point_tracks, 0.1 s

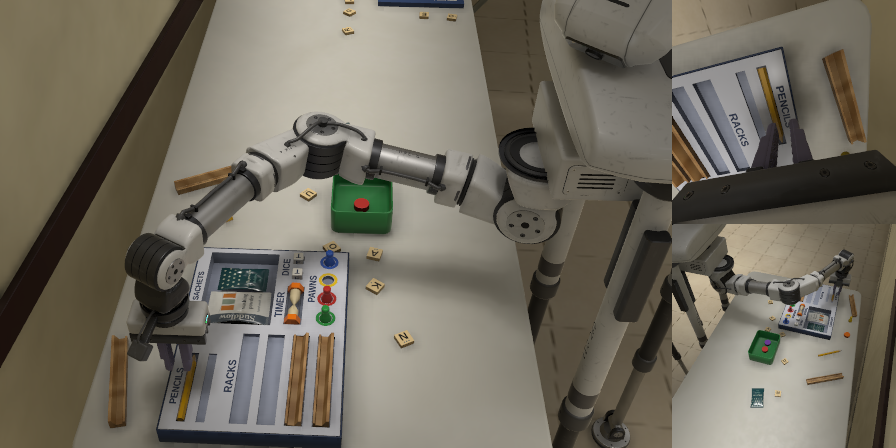R -246 215 1201, 0 73 68, -100 -3 3, 17. Base. Camera 1056, 1 -73 -69
0: (166.0, 310.3, 1.119)
1: (189.2, 360.8, 1.200)
2: (165.7, 360.0, 1.202)
base: (0.000, 0.000, 0.000)

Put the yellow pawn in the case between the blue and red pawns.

0: (148.6, 284.1, 1.142)
1: (176.0, 335.5, 1.224)
2: (146.1, 334.5, 1.225)
